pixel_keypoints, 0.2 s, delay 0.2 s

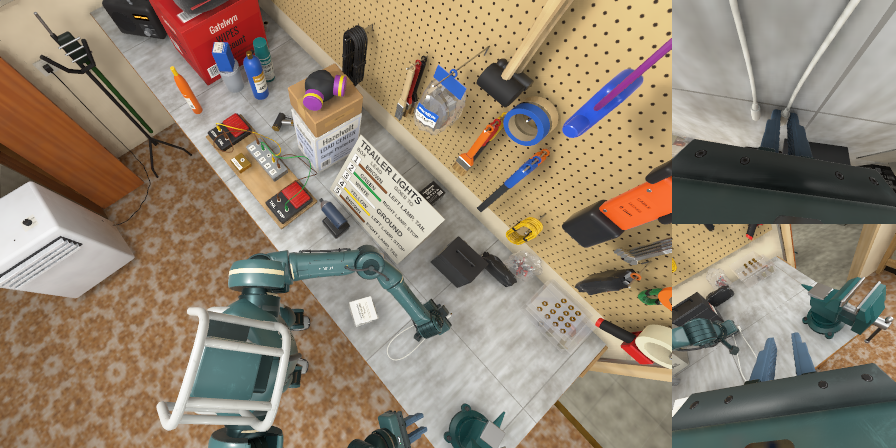R 226 536 881, 79 -1 61, 23 93 -29, 22. L 388 319 1222, 45 -3 89, -57 -78 26, 11. Base. Camera 1274, 0 -32 -95

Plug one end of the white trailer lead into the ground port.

R553820504581779504586805504 L596639495600622494604629496 B500500500
